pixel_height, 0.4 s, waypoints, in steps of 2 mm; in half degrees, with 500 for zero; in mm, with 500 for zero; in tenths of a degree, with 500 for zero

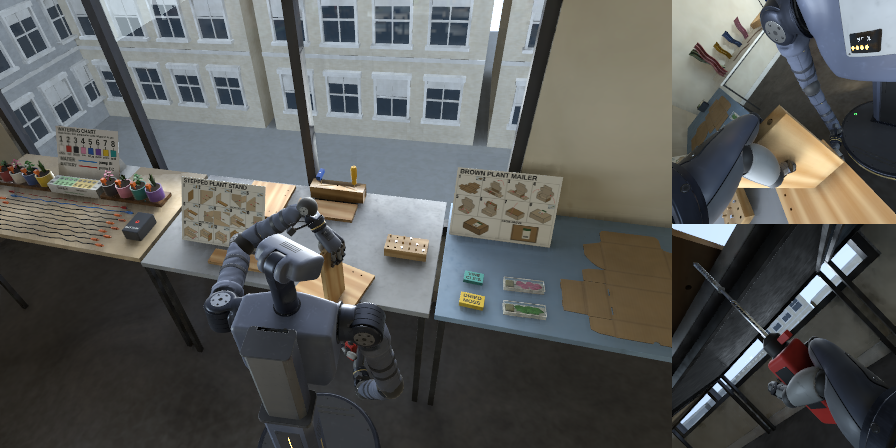R -96 1660 1076, -75 -5 66, 65 -26 71, 0, tips 23 33 125, 21 46 113, 6 33 95, -8 33 95, -25 45 105. L -109 1185 1099, 0 100 0, -74 0 68, 11, tips 16 -31 124, 21 -58 126, 5 -55 125, -12 -53 120, -27 -51 108. Base. Camera 2225, -5 67 74, 100 8 0

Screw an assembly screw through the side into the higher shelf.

R333327295500480500500t497521494i499487492m500493483r502492489l509490493 L330261520500501500489t501447465i498536479m500513494r501505498l500501500 B500500500
